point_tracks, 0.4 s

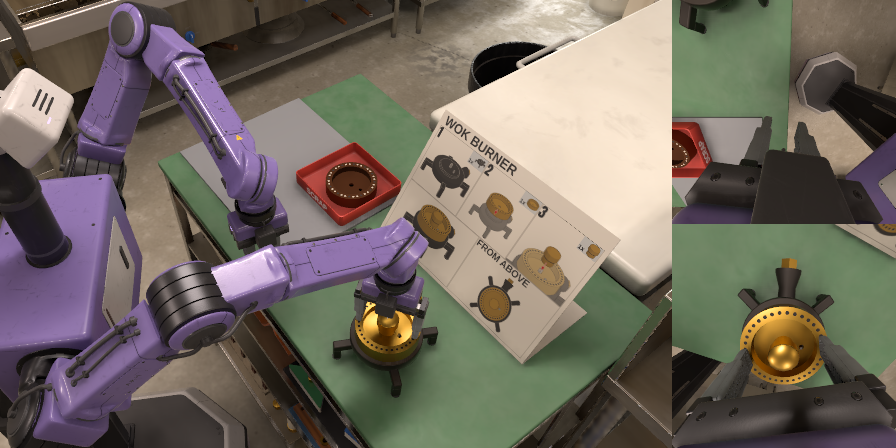R 94 172 1107, 0 65 76, 93 27 -23, 94. L -135 62 1146, 0 65 76, -90 33 -29, 34. Base. Camera 1056, 0 -65 -76
0: (392.5, 280.0, 1.016)
1: (357.8, 309.3, 1.120)
2: (418.1, 328.8, 1.094)
10: (256.0, 213.1, 1.055)
11: (248.5, 261.2, 1.138)
12: (275.8, 251.1, 1.153)
base: (0.000, 0.000, 0.000)

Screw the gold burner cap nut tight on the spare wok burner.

0: (388.5, 267.3, 0.983)
1: (351.6, 303.4, 1.080)
2: (416.3, 313.8, 1.067)
10: (256.1, 213.3, 1.055)
11: (248.5, 261.3, 1.138)
12: (275.9, 251.2, 1.153)
